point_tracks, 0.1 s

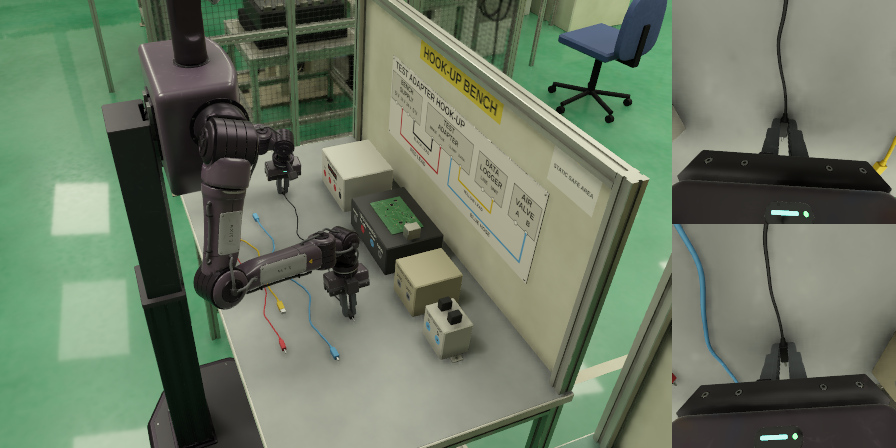R 35 229 1694, 8 89 45, 92 -24 31, 11. L -178 -116 2133, -8 65 75, -94 20 -27, 11. Base. Camera 1237, 0 -79 -61
0: (344.6, 270.6, 1.640)
1: (342.7, 311.1, 1.689)
2: (353.3, 307.8, 1.698)
10: (282.1, 162.2, 2.043)
11: (277.1, 189.1, 2.129)
12: (286.0, 187.5, 2.137)
base: (0.000, 0.000, 0.000)

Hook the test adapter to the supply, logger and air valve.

0: (343.5, 264.3, 1.631)
1: (344.1, 304.5, 1.681)
2: (350.9, 302.1, 1.688)
10: (281.5, 157.9, 2.028)
11: (278.5, 184.8, 2.117)
12: (284.6, 183.9, 2.121)
